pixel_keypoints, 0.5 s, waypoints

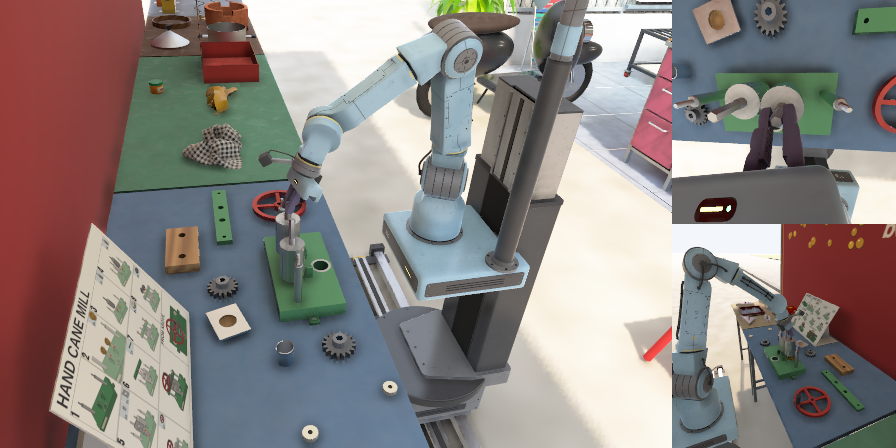R -111 -45 1216, -44 83 35, -42 -53 74, 12. Base. Camera 1650, 5 -82 -57

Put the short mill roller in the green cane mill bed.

R473406504452477508450470501 B500500500
